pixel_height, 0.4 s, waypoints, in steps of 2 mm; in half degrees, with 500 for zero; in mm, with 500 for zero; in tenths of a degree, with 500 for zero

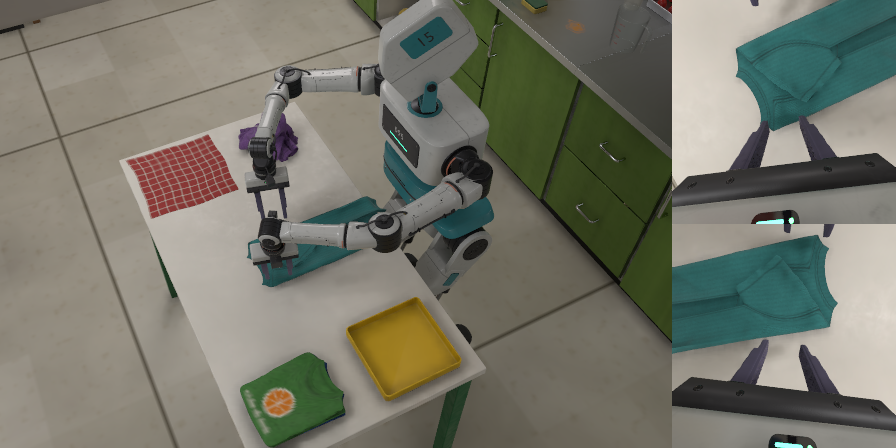R -206 1693 1442, 8 98 -15, -99 6 -15, 57. L -182 1701 1227, 0 98 19, 98 -4 19, 56. Base. Camera 2557, 0 77 64, 100 1 0

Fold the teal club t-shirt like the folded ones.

R260226426496479497491 L274274424505481498492 B500500500
